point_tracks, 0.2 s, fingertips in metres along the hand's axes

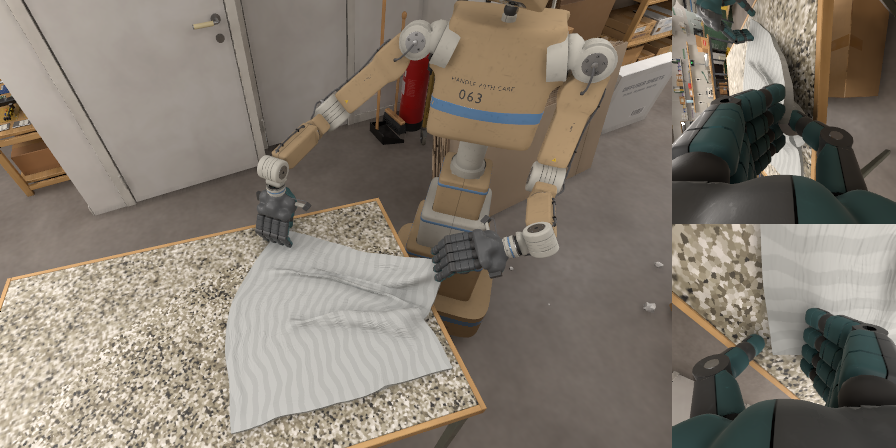R -185 23 1369, 2 71 71, -38 66 -65, 57, tips 0 -43 180, 43 40 184, 14 40 184, -14 40 184, -43 40 184. L 311 118 1146, -83 29 47, 56 44 71, 0, tips 0 16 181, 43 -8 184, 14 -9 184, -14 -9 184, -43 -8 184. Camera 1049, -3 -67 -74
0: (277.9, 204.0, 1.284)
1: (287.0, 222.2, 1.394)
2: (276.8, 237.0, 1.344)
3 thumb: (0.000, -0.043, 0.180)
4 index: (0.043, 0.040, 0.184)
5 middle: (0.014, 0.040, 0.184)
6 ring: (-0.014, 0.040, 0.184)
7 little: (-0.043, 0.040, 0.184)
10: (483.1, 253.0, 1.089)
11: (442.8, 264.6, 1.153)
12: (440.3, 262.1, 1.139)
13 thumb: (0.000, 0.016, 0.181)
14 index: (0.043, -0.008, 0.184)
15 middle: (0.014, -0.009, 0.184)
16 ring: (-0.014, -0.009, 0.184)
17 little: (-0.043, -0.008, 0.184)

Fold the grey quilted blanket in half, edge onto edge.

0: (278.2, 204.3, 1.287)
1: (286.6, 223.5, 1.394)
2: (277.6, 236.4, 1.350)
3 thumb: (0.000, -0.038, 0.180)
4 index: (0.043, 0.035, 0.184)
5 middle: (0.014, 0.035, 0.184)
6 ring: (-0.014, 0.035, 0.184)
7 little: (-0.043, 0.035, 0.184)
10: (483.1, 252.9, 1.089)
11: (442.8, 264.6, 1.153)
12: (440.3, 262.1, 1.139)
13 thumb: (0.000, 0.003, 0.176)
14 index: (0.043, -0.003, 0.182)
15 middle: (0.014, -0.003, 0.182)
16 ring: (-0.014, -0.003, 0.182)
17 little: (-0.043, -0.003, 0.181)
